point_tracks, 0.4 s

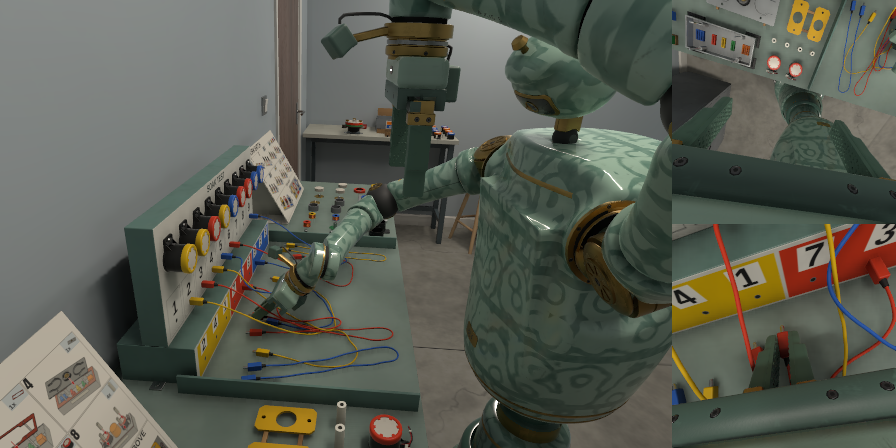R -178 206 1027, -72 60 35, 14 -37 92, 12. L 79 -63 505, -3 92 38, 0 -38 93, 110. Base. Camera 620, 4 -93 -38
0: (293.9, 283.1, 0.985)
1: (256.3, 315.3, 1.012)
2: (260.4, 307.7, 1.042)
10: (414.7, 56.1, 0.459)
11: (396.4, 154.8, 0.565)
12: (413.4, 185.3, 0.445)
base: (0.000, 0.000, 0.000)

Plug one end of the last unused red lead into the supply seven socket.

0: (283.9, 263.1, 1.018)
1: (248.1, 294.8, 1.045)
2: (250.1, 290.4, 1.064)
10: (414.6, 56.1, 0.459)
11: (396.2, 154.8, 0.565)
12: (413.3, 185.3, 0.445)
